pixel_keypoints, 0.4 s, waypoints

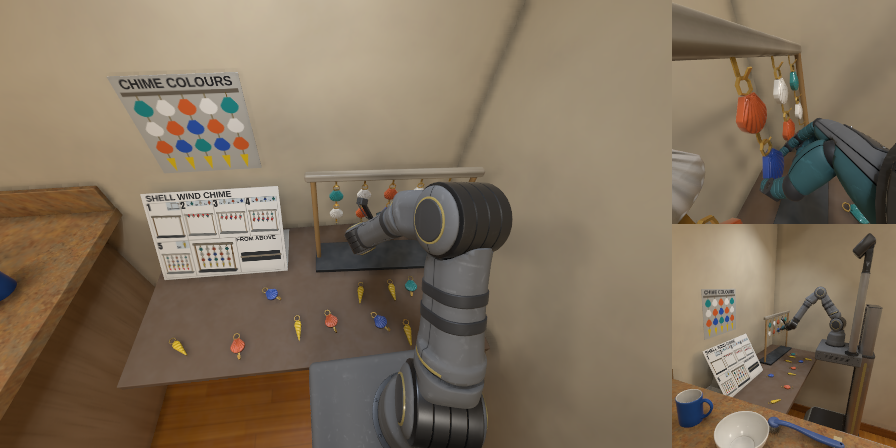R 159 -30 801, -3 -26 97, 100 -3 2, 24, tips 13 12 104, 12 61 105, 6 36 58. Base. Head -7 49. Camera 820, 0 -66 -75

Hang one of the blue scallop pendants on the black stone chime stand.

R561496508547482507556481507t500504500i501495499m500500500 B499499500 E496499
